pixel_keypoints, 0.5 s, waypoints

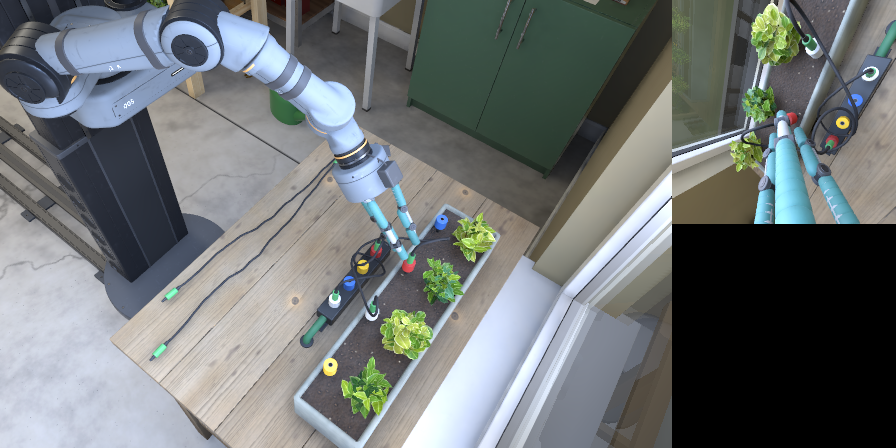R 128 40 972, 47 77 43, -84 53 -4, 32. Base. Camera 973, 5 -57 -82

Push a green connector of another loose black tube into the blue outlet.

R515420475543490497525510484 B500500500
